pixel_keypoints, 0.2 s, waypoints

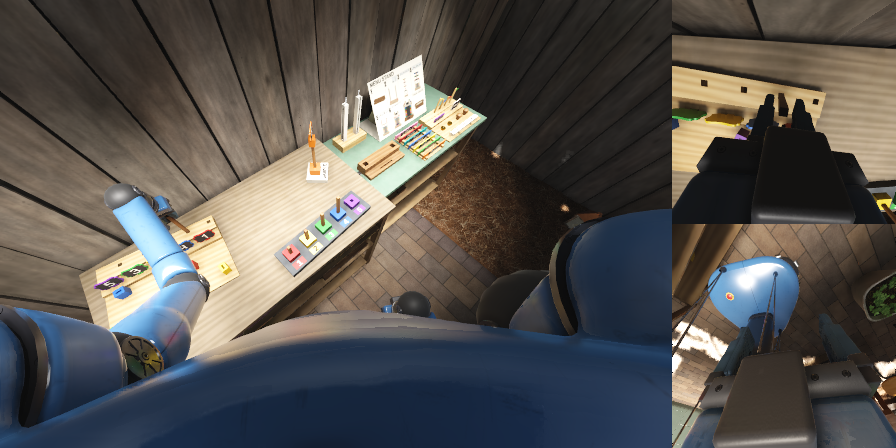R 186 306 736, 0 47 88, 99 -12 7, 94. L -604 -26 810, -19 20 96, 84 -48 26, 28. Base. Camera 1648, 0 -48 -88

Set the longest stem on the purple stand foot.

R565630499 L314477506337487500331491509 B500500500
